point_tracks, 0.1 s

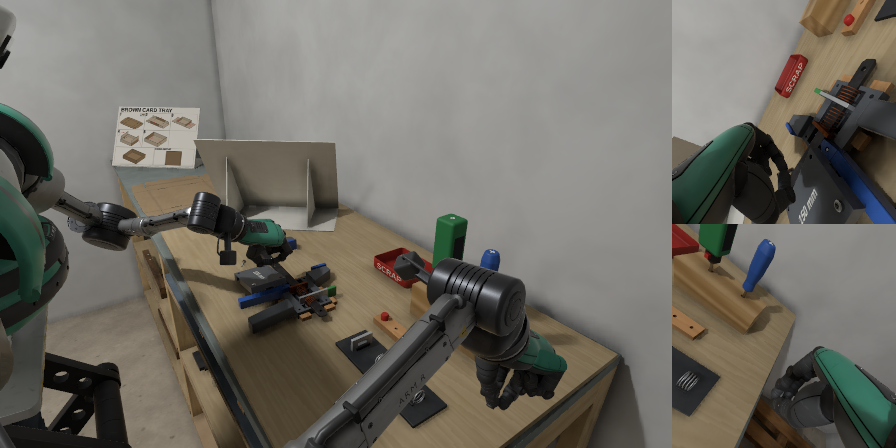R 198 212 478, -1 92 40, 84 -21 50, 0, tips 15 41 124, 23 50 125, 6 50 125, -10 41 61, -21 40 54. L -143 89 891, 1 67 75, -93 29 -24, 0, tips 18 -38 106, 19 -52 108, 7 -44 65, -10 -42 58, -21 -41 53. Base. Camera 508, 0 -92 -40
0: (514.7, 315.2, 0.430)
1: (490.5, 398.6, 0.474)
2: (500.8, 391.5, 0.483)
3: (0.015, 0.041, 0.124)
4: (0.023, 0.050, 0.125)
5: (0.006, 0.050, 0.125)
6: (-0.010, 0.041, 0.061)
7: (-0.021, 0.040, 0.054)
10: (265.0, 227.6, 0.802)
11: (268.5, 263.3, 0.889)
12: (276.9, 260.6, 0.894)
13: (0.018, -0.038, 0.106)
14: (0.019, -0.052, 0.108)
15: (0.007, -0.044, 0.065)
16: (-0.010, -0.042, 0.058)
17: (-0.021, -0.041, 0.053)
base: (0.000, 0.000, 0.000)

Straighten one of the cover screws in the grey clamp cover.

0: (514.7, 315.3, 0.430)
1: (490.5, 398.6, 0.473)
2: (500.8, 391.6, 0.483)
3: (0.015, 0.044, 0.124)
4: (0.023, 0.048, 0.125)
5: (0.006, 0.049, 0.124)
10: (266.2, 234.7, 0.788)
11: (269.7, 263.4, 0.887)
12: (278.3, 261.1, 0.890)
13: (0.018, -0.041, 0.105)
14: (0.020, -0.049, 0.106)
16: (-0.011, -0.042, 0.058)
17: (-0.021, -0.040, 0.052)
